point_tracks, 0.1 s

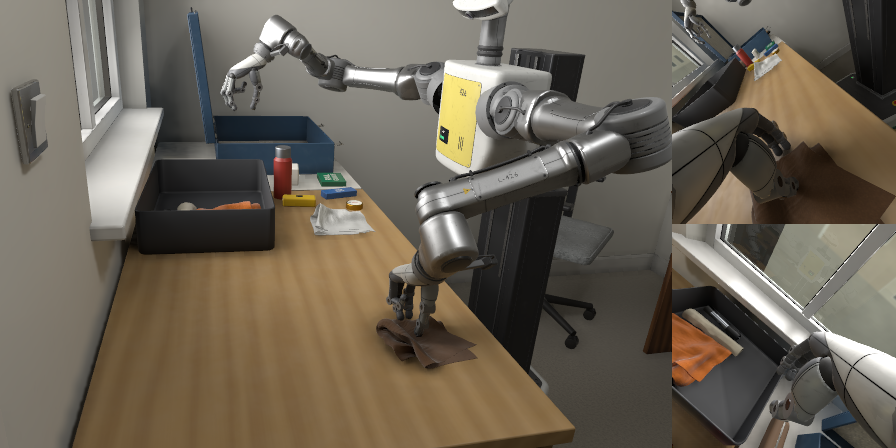R -270 -348 1602, -5 93 37, -94 8 -33, 39, tips 14 23 134, 26 78 135, 7 78 135, -11 43 71. L 143 181 1027, -4 93 37, 35 36 -86, 42, tips 14 -22 134, 25 -80 135, 7 -80 136, -11 -43 71. Base. Camera 551, 5 -93 -36
0: (241.9, 61.5, 1.558)
1: (252.5, 103.9, 1.612)
2: (232.4, 104.1, 1.593)
3: (0.014, 0.023, 0.134)
4: (0.026, 0.078, 0.135)
5: (0.007, 0.078, 0.135)
6: (-0.011, 0.043, 0.071)
10: (417.9, 262.0, 0.983)
11: (419.5, 328.5, 1.000)
12: (403.8, 311.5, 1.054)
13: (0.014, -0.022, 0.134)
14: (0.025, -0.080, 0.135)
15: (0.007, -0.080, 0.136)
16: (-0.011, -0.043, 0.071)
base: (0.000, 0.000, 0.000)

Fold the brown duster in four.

0: (241.9, 61.5, 1.558)
1: (252.5, 104.0, 1.612)
2: (232.3, 104.2, 1.593)
10: (417.5, 263.2, 0.983)
11: (419.2, 329.7, 1.001)
12: (403.4, 312.6, 1.054)
13: (0.014, -0.021, 0.134)
14: (0.025, -0.080, 0.136)
15: (0.007, -0.079, 0.135)
